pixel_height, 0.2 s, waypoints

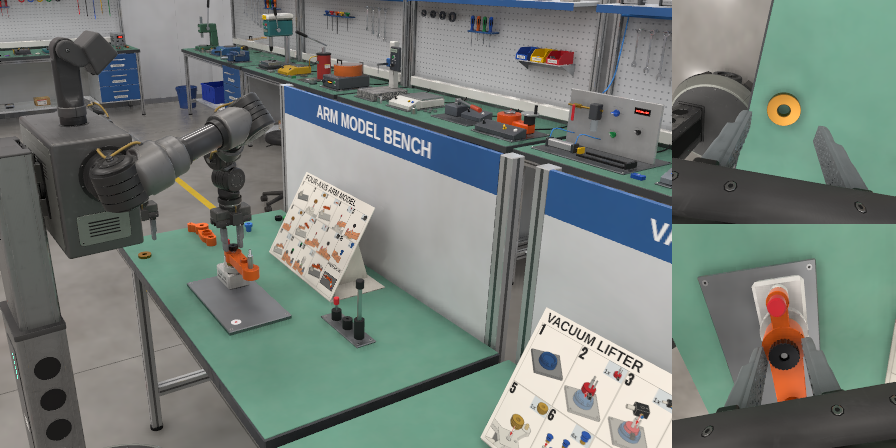R -309 767 1823, 0 100 0, 81 0 58, 37. L -648 842 2060, 0 100 0, 83 0 56, 66. Base. Camera 907, 0 36 93, 100 0 0

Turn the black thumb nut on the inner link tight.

R232244139500443500500 L142237066500500500500
